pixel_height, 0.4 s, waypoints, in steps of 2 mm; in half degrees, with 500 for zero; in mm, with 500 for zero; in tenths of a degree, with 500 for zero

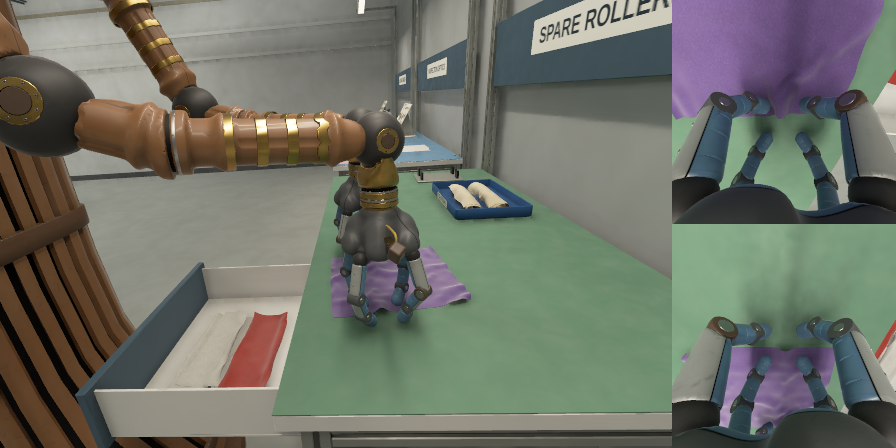R 58 346 515, 1 100 -5, -76 4 65, 59, tips 0 -38 179, 38 0 179, 1 40 179, -40 -2 179. L 45 347 773, -1 100 5, -65 3 -76, 62, tips 0 43 178, 40 0 177, 0 -39 177, -39 0 177. Base. Camera 1186, -2 34 94, 100 7 0

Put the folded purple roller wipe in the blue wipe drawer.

R382306419499500500491t500505499i495500499m499493498r507502498 L364247418501499499494t500497499i498500499m500502500r502500500 B500500500
